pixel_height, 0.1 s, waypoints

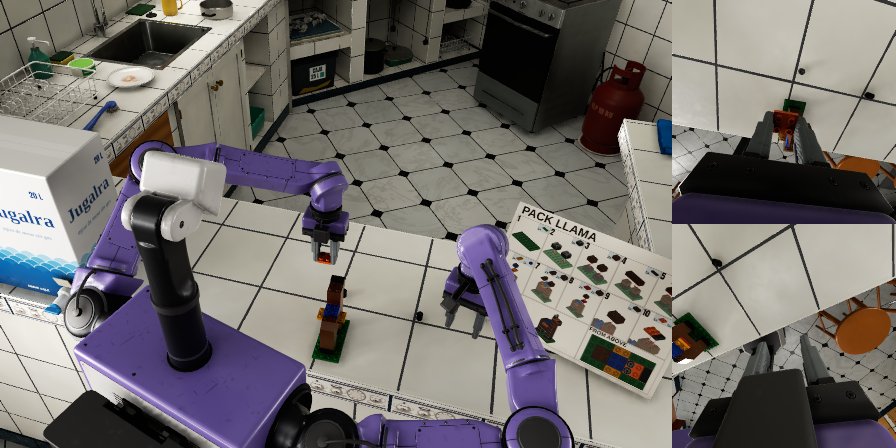R 268 873 727, 0 100 0, 86 0 -51, 45. L -10 894 944, 0 100 1, 97 0 -24, 31. Base. Camera 1084, 1 65 76, 100 -2 0

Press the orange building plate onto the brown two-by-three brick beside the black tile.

R463324211500498500500 L333270190500504500470 B500500500
